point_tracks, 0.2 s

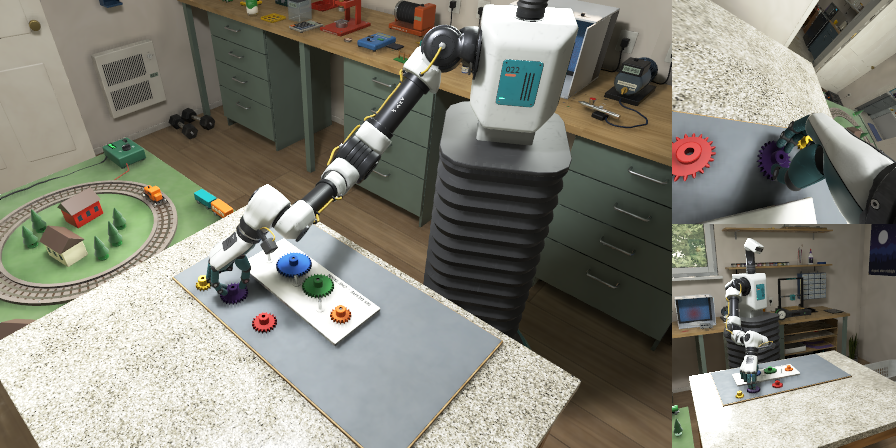R -237 142 1158, 2 78 62, -96 19 -22, 25, tips 15 26 124, 23 67 125, 6 66 125, -10 40 66, -21 39 59. Base. Camera 869, -2 -78 -62
0: (223.6, 245.5, 1.084)
1: (241.5, 283.0, 1.163)
2: (221.7, 287.3, 1.153)
3: (0.015, 0.026, 0.124)
4: (0.023, 0.067, 0.125)
5: (0.006, 0.066, 0.125)
6: (-0.010, 0.040, 0.066)
7: (-0.021, 0.039, 0.059)
base: (0.000, 0.000, 0.000)

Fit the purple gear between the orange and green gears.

0: (224.0, 247.1, 1.086)
1: (240.3, 284.7, 1.165)
2: (223.3, 288.4, 1.156)
3: (0.015, 0.029, 0.124)
4: (0.023, 0.065, 0.125)
5: (0.006, 0.061, 0.125)
